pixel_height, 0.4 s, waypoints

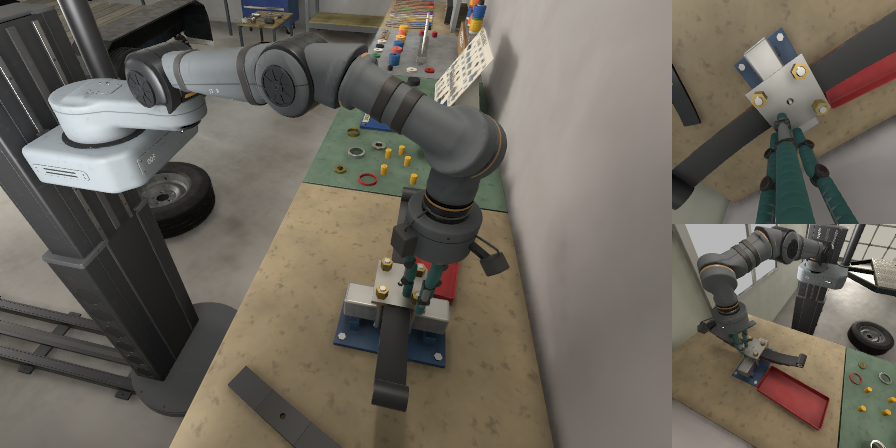R 152 510 371, 0 100 0, 8 0 100, 28. Base. Camera 669, 1 68 73, 100 -2 0

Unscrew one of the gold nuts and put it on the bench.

R418296158500527500486 B500500500
